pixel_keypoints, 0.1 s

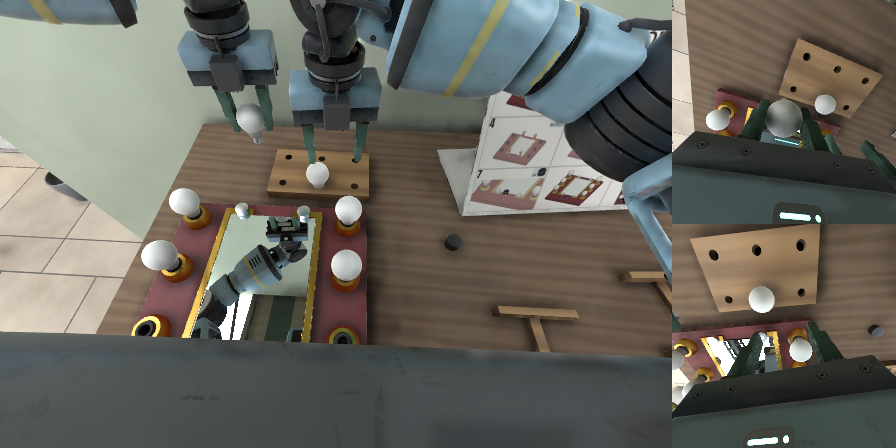R -2 -115 412, 0 53 85, 100 -6 4, 64. L -137 -168 416, 0 52 85, 100 -4 3, 42. Base. Camera 1229, 0 -52 -85

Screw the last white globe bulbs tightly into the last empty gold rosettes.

R480278559461397526505375564 L348230447403351472369364446 B500500500
